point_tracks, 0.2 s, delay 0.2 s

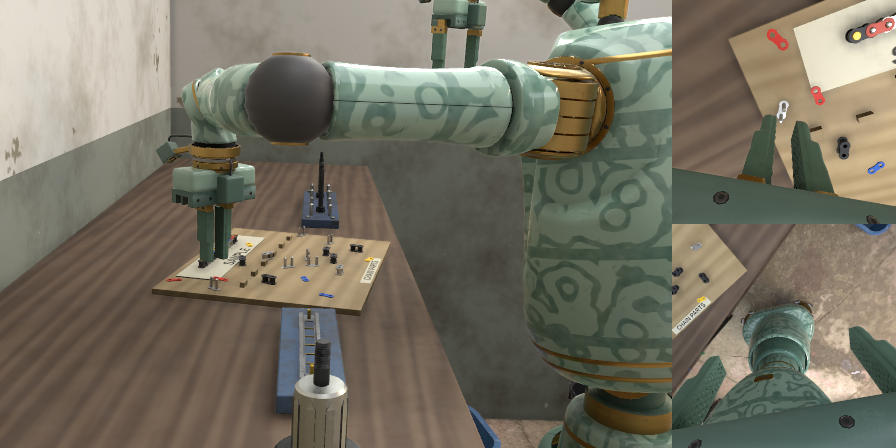R 210 -271 1317, -4 97 23, 59 -16 79, 110. L -172 39 1053, -5 97 22, 68 -14 72, 15. Camera 1205, 5 -97 -23
0: (459.2, -0.9, 1.289)
1: (435.7, 69.7, 1.265)
2: (469.9, 69.8, 1.368)
10: (213.9, 166.4, 1.026)
11: (223.0, 248.4, 1.065)
12: (203.0, 252.4, 1.040)

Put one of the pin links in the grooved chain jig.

0: (459.3, -0.9, 1.289)
1: (435.9, 69.6, 1.265)
2: (470.1, 69.7, 1.368)
10: (213.5, 168.1, 1.025)
11: (222.6, 249.9, 1.066)
12: (202.6, 254.1, 1.040)
